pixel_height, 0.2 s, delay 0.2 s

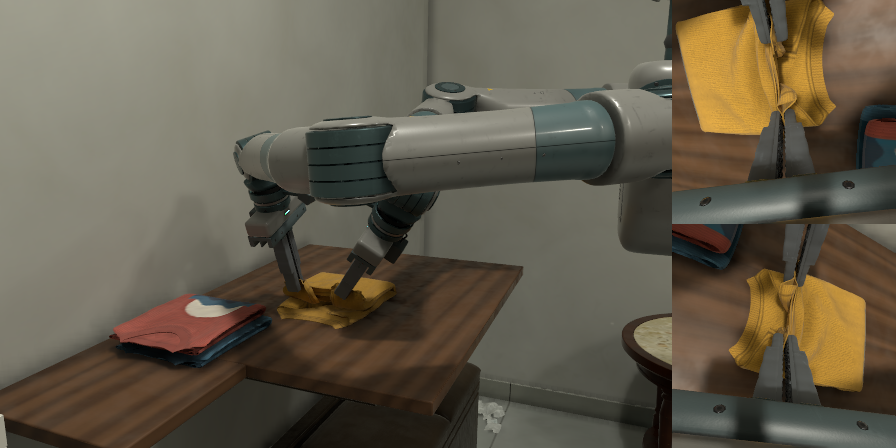R 12 345 1084, -40 77 49, 41 -34 85, 4. L -80 349 1132, 19 94 28, -40 33 -85, 4. Base. Camera 403, 0 21 98, 100 1 0

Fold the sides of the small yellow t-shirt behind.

R344293047500500500501 L294287044501500500498 B500500500
